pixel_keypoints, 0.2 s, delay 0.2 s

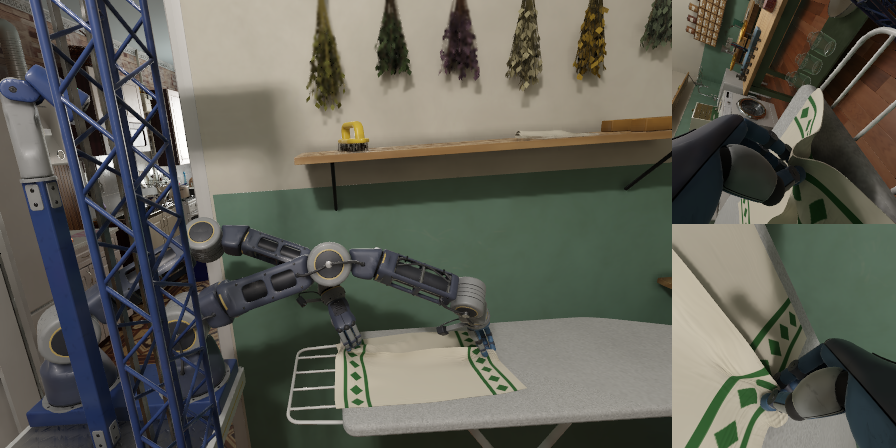R 382 326 939, 37 93 7, 23 -17 96, 0, tips 12 30 106, 18 43 106, 3 41 107, -11 38 102. L 34 307 916, 34 91 23, -22 -16 96, 0, tips 14 -32 102, 17 -44 103, 3 -37 104, -11 -38 102. Camera 1470, -7 -97 -24

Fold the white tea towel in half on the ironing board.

R627601472648667473647661474t506542474i497475486m502485491r500500500 L494607487510666488512672487t503471483i498517491m502510494r500500500
